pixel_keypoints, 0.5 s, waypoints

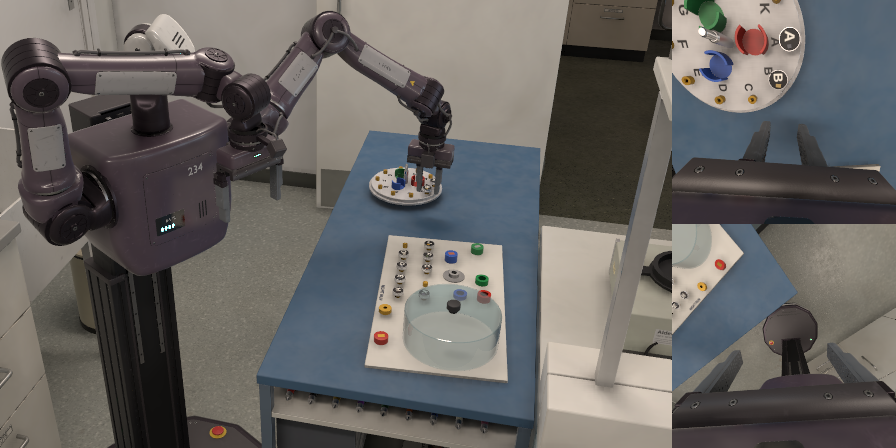R -157 -38 1499, -2 86 51, -71 35 -62, 110. L 238 -94 2106, -2 86 51, 95 17 -25, 34. Base. Camera 1952, 1 -86 -51

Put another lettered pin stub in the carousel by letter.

R412379500441451500387486500 L594438422602508423579502425 B500500500
